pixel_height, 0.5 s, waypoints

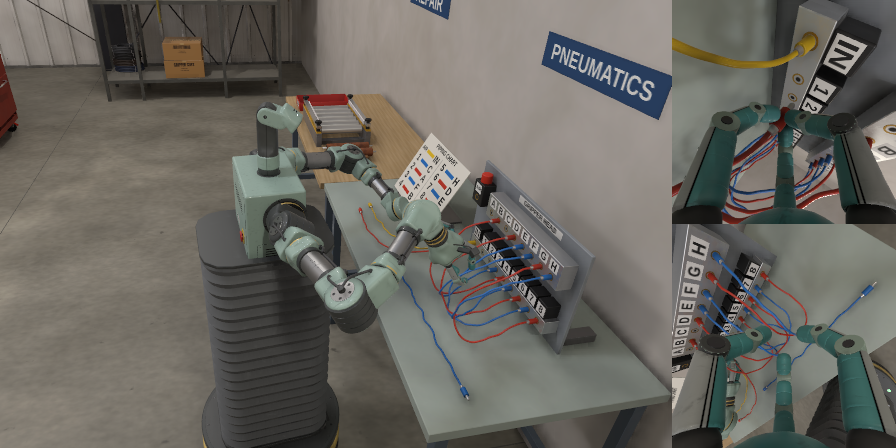R 358 785 1062, 59 79 18, -76 61 -23, 32, tips 0 -24 146, 21 12 147, -20 12 147. L 461 1000 1518, 87 41 -28, 49 -56 67, 9, tips 0 9 142, 14 -6 144, -12 -5 144. Base. Camera 1112, 2 52 85, 100 -4 0

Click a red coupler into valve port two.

R462271327500500500499t500500501i500500500m500500500 L476258091498498499491t500499500i483502492m516502492 B500500500
